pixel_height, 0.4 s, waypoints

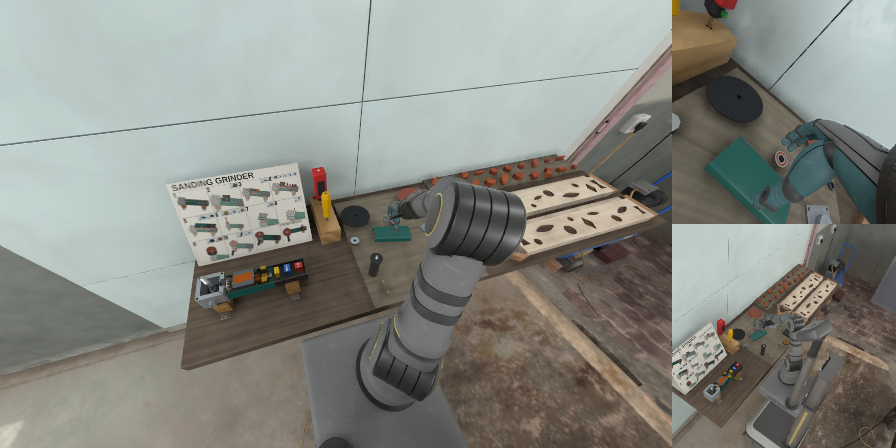R 199 594 517, -1 100 0, -5 0 100, 67, tips 13 0 105, 18 79 105, 4 79 105. Base. Camera 675, 0 76 65, 100 0 0

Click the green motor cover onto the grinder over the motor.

R390231025500501500499t500500500i500500500 B500500500
